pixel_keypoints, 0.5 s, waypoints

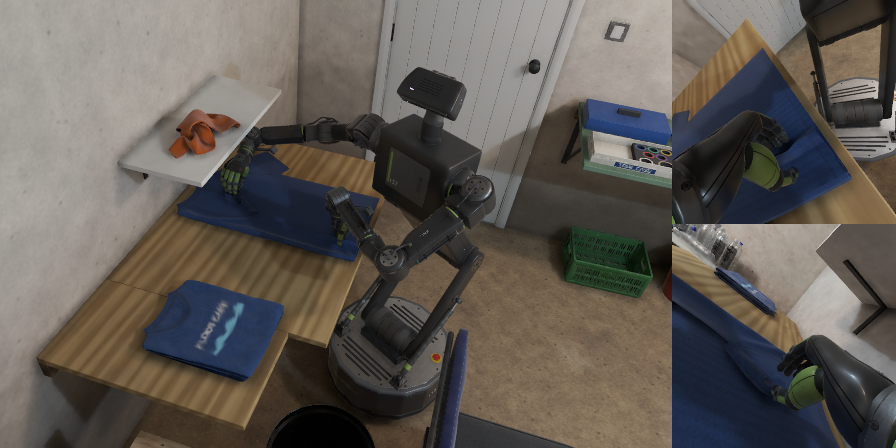R -373 -126 2072, -21 95 24, -25 18 -95, 21, tips 15 28 124, 21 64 126, 4 64 126, -13 65 122, -28 66 109. L 21 52 1931, -14 88 45, -27 41 -87, 41, tips 15 -19 124, 21 -75 125, 4 -74 126, -13 -75 121, -28 -77 109. Base. Camera 1327, 7 -76 -65

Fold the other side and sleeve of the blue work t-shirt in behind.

R400410475398454480395457487t500505499i500495499m500496499r500497500l500498500 L509471491502524491507510496t500501500i500500500m500500500r500500500l500500500 B500500500
